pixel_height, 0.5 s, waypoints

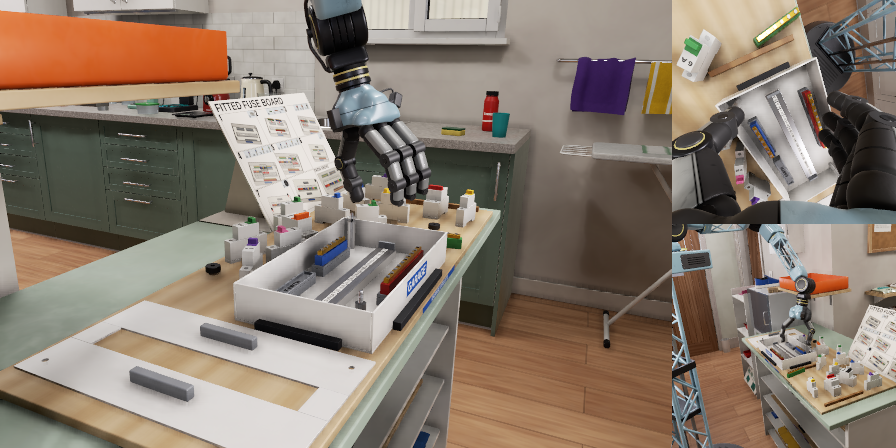R 81 211 916, 28 96 -8, 60 -24 -76, 109, tips 0 -67 176, 30 65 178, 0 65 178, -30 65 178. Camera 352, 1 29 96, 100 -2 0

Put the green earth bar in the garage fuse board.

R400190134530589504501t500500500i500500500m500500499r500500499
